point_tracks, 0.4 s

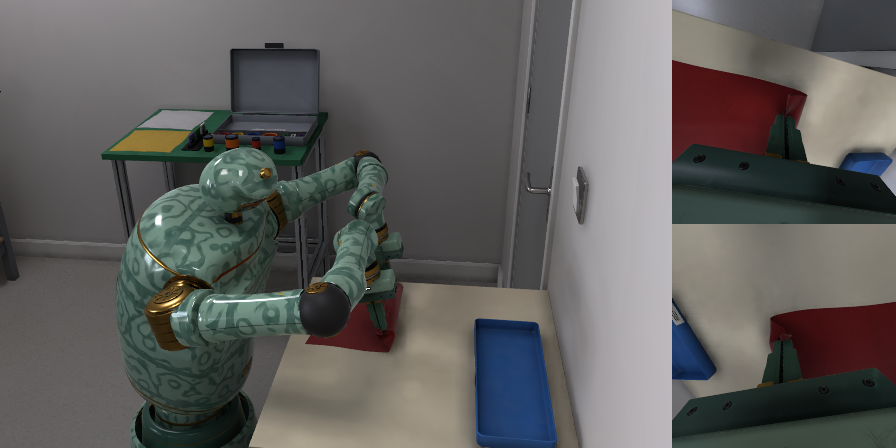R 98 220 1558, 27 88 39, -95 17 27, 1. L 125 143 1715, 26 88 38, 95 -17 -26, 2. Base. Camera 933, -3 -90 -44
0: (365.5, 276.6, 1.511)
1: (384.2, 322.5, 1.555)
2: (374.8, 323.8, 1.561)
10: (374.8, 238.5, 1.669)
11: (391.3, 281.4, 1.712)
12: (382.5, 282.8, 1.718)
base: (0.000, 0.000, 0.000)

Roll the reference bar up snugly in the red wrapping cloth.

0: (365.6, 276.9, 1.511)
1: (393.0, 321.5, 1.550)
2: (366.0, 325.2, 1.566)
10: (374.9, 238.5, 1.670)
11: (399.5, 280.1, 1.707)
12: (374.6, 284.0, 1.724)
